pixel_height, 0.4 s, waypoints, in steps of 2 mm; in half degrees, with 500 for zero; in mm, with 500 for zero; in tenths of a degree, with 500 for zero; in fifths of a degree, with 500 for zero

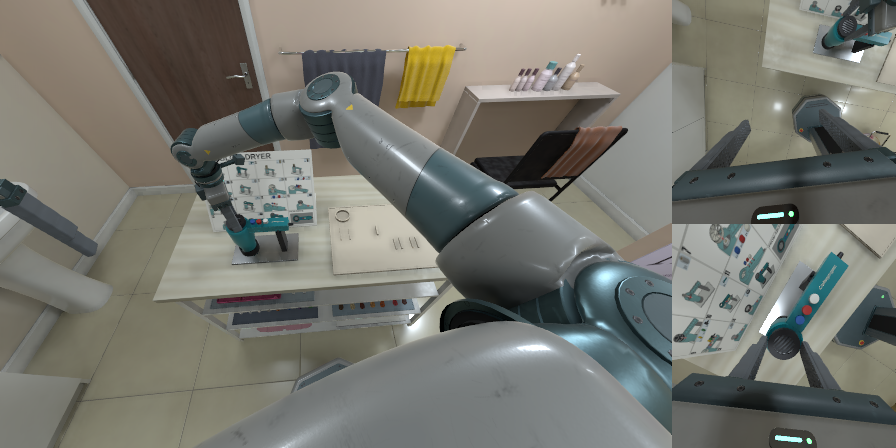R -323 558 450, 1 100 0, 47 -1 -88, 62. L -464 308 165, 0 100 0, 91 0 41, 128. Base. Head -24 52. Camera 1583, 0 79 62, 100 0 0

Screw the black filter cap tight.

R233218516500438500506 L032261637500500500500 B500499500
